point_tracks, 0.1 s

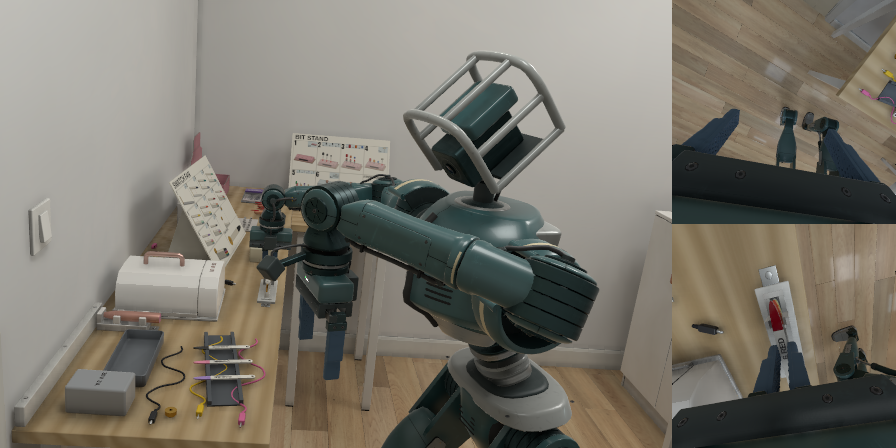R -182 129 1842, -9 96 28, 100 7 6, 11. L -25 176 950, -9 96 28, -32 -29 90, 110. Base. Camera 712, 9 -96 -28
0: (270.8, 228.6, 1.808)
1: (262.4, 270.2, 1.841)
2: (273.7, 271.0, 1.843)
10: (324.0, 268.1, 0.917)
11: (304.1, 328.4, 1.009)
12: (331.8, 370.9, 0.892)
base: (0.000, 0.000, 0.000)

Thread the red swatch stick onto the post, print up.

0: (270.6, 229.2, 1.807)
1: (264.3, 271.0, 1.841)
2: (271.6, 271.5, 1.842)
